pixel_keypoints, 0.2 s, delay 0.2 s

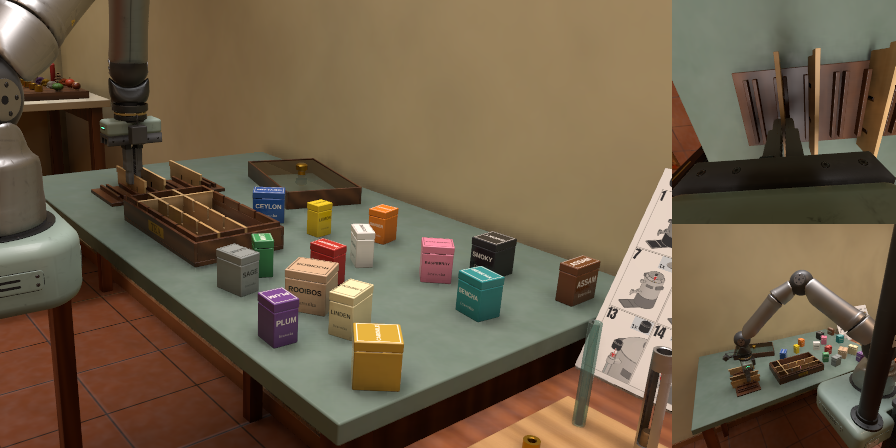R -415 -95 1445, -4 95 31, 80 -15 58, 4. Base. Camera 411, 4 -95 -31

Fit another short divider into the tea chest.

R295334497293421499302420496 B500500500
